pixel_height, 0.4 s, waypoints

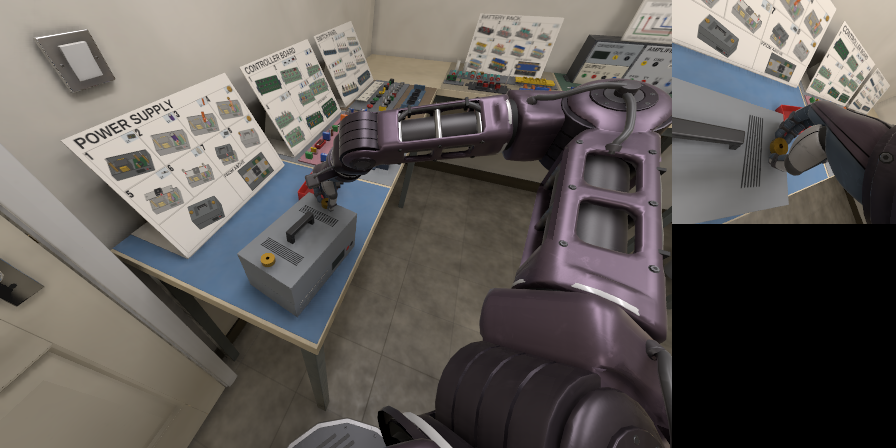R -21 353 409, 0 100 -1, -47 1 88, 22, tips 12 22 104, 20 57 105, 4 57 105, -8 34 48, -18 34 43. Base. Head -31 46. Camera 482, 0 72 70, 100 0 0

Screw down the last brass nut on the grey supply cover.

R326200130502404500499t500500500i500500500m500499500r500500500l500500500 B500500500
